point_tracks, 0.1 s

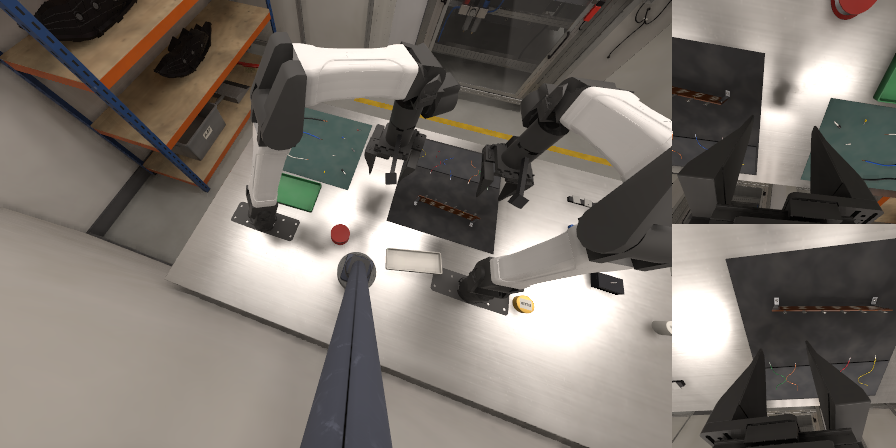R 403 -75 586, 1 38 92, -97 -21 9, 54. L 130 -129 592, 2 37 93, -93 -34 16, 75. Camera 617, 0 -36 -93
0: (524.9, 165.7, 0.475)
1: (504.0, 197.0, 0.582)
2: (474.7, 191.5, 0.589)
10: (394.3, 141.9, 0.480)
11: (367.0, 168.5, 0.599)
12: (401.5, 179.6, 0.584)

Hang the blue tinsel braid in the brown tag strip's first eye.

0: (510.6, 157.4, 0.503)
1: (490.1, 186.9, 0.613)
2: (468.1, 184.6, 0.616)
10: (388.5, 147.8, 0.459)
11: (362.3, 172.1, 0.580)
12: (396.4, 187.1, 0.562)
